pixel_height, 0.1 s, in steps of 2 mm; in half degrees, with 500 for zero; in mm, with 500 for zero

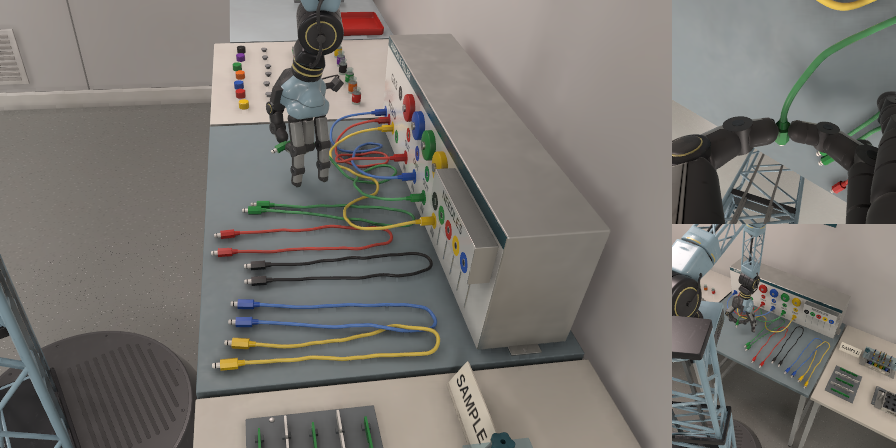R -87 630 1066, -25 96 11, 56 24 -79, 9, tips 0 -18 158, 30 101 174, 0 14 161, -30 94 177. Camera 1566, 2 62 79, 100 -3 0

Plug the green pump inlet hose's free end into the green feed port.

R292140471513461485491t500525483i500498500m500463470r500500500
